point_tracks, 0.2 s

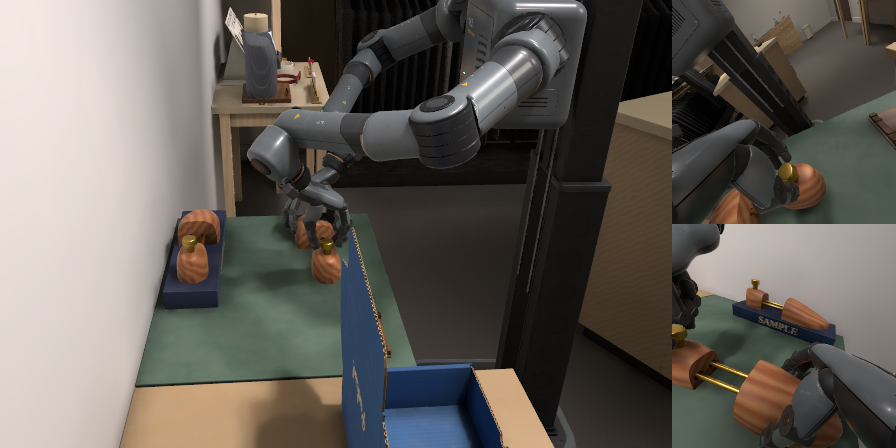R -51 4 1459, 6 100 5, -99 6 -16, 76, tips 17 1 124, 28 93 125, 6 94 125, -17 92 121. L -19 33 1285, -2 89 45, -92 16 -36, 29, tips 17 -24 124, 26 -70 125, 6 -70 124, -13 -42 59. Base. Camera 703, 2 -89 -46
0: (309.5, 171.9, 1.453)
1: (333.5, 223.5, 1.467)
2: (291.4, 226.2, 1.451)
3: (0.017, 0.001, 0.124)
4: (0.028, 0.093, 0.125)
5: (0.006, 0.094, 0.125)
6: (-0.017, 0.092, 0.121)
10: (326.5, 184.2, 1.231)
11: (314.3, 241.6, 1.276)
12: (336.9, 237.3, 1.294)
13: (0.017, -0.024, 0.124)
14: (0.026, -0.070, 0.125)
15: (0.006, -0.070, 0.124)
16: (-0.013, -0.042, 0.059)
base: (0.000, 0.000, 0.000)

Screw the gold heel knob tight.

0: (309.5, 172.1, 1.453)
1: (330.3, 224.0, 1.465)
2: (294.7, 226.3, 1.452)
3: (0.020, 0.036, 0.121)
4: (0.030, 0.074, 0.125)
5: (0.005, 0.083, 0.124)
6: (-0.021, 0.087, 0.121)
10: (327.2, 184.2, 1.229)
11: (317.7, 243.8, 1.267)
12: (334.5, 234.8, 1.302)
13: (0.017, -0.023, 0.123)
14: (0.025, -0.071, 0.125)
15: (0.006, -0.071, 0.124)
16: (-0.013, -0.041, 0.064)
base: (0.000, 0.000, 0.001)
